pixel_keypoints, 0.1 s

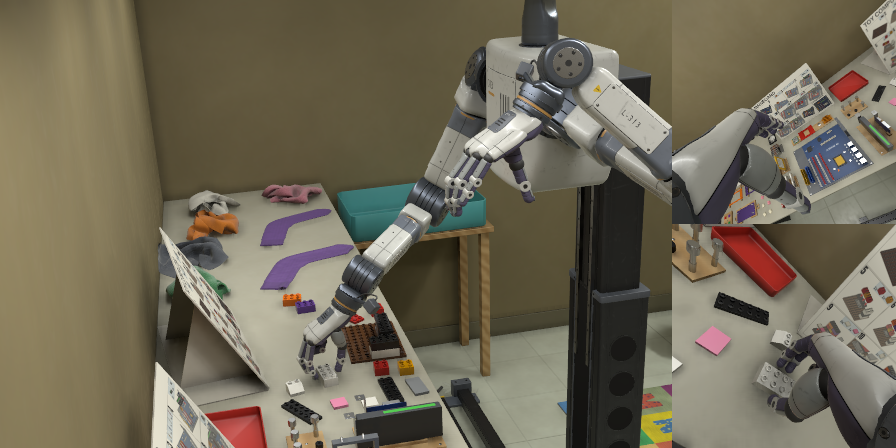R -22 316 1855, 7 94 34, -95 17 -27, 40, tips 15 20 124, 24 74 125, 6 74 125, -10 40 66, -22 39 60. L 230 -36 1269, 7 94 34, 98 -12 14, 96, tips 15 12 123, 21 -106 124, 4 -106 125, -13 -107 122, -28 -104 102. Base. Camera 948, -7 -94 -34

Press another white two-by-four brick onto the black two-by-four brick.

R485644501501714500478722501t500500500i500500500m500500500l500500500 L652345500 B500500500
